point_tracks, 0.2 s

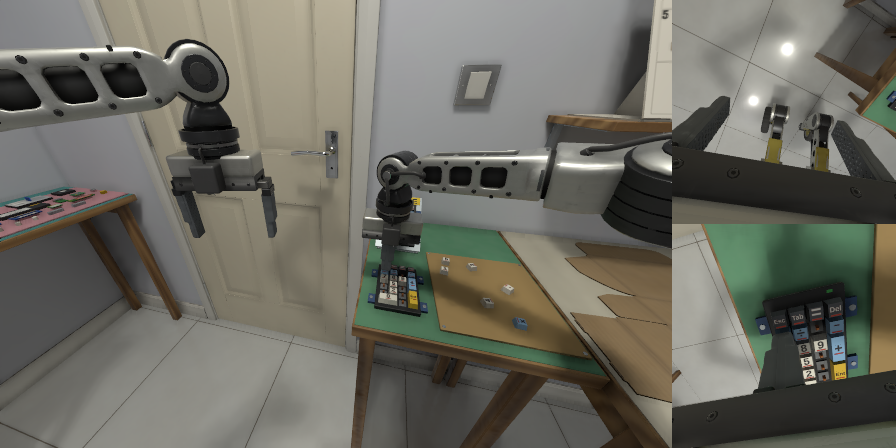R 111 88 497, 0 88 48, 97 11 -21, 0. L -165 8 365, 0 88 48, 100 0 0, 110. Base. Camera 355, 0 -88 -48
0: (391.7, 214.2, 0.439)
1: (380.6, 262.0, 0.499)
2: (389.8, 263.3, 0.495)
10: (214.6, 151.9, 0.307)
11: (273.7, 227.6, 0.365)
12: (193.9, 227.8, 0.365)
base: (0.000, 0.000, 0.000)

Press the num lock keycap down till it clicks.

0: (391.2, 218.0, 0.443)
1: (380.2, 265.0, 0.503)
2: (389.4, 266.3, 0.499)
